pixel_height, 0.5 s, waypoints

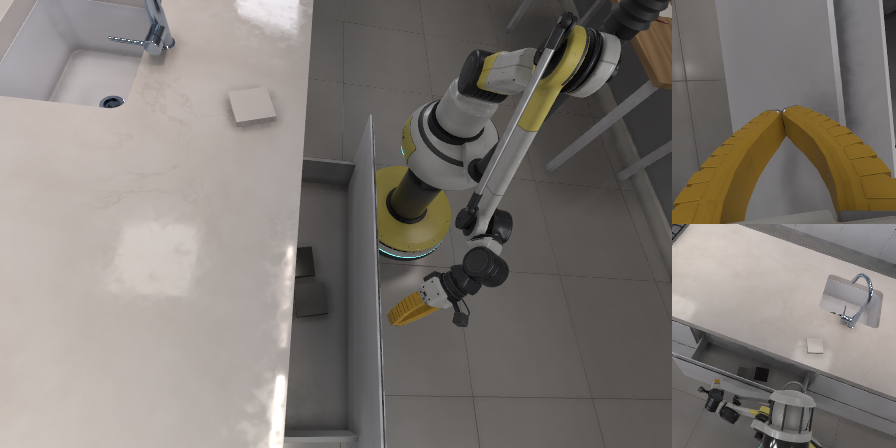R 277 855 152, -56 77 -31, -79 -61 -5, 0. Camera 1127, 14 90 42, 99 -15 0

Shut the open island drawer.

R380319272500500500501
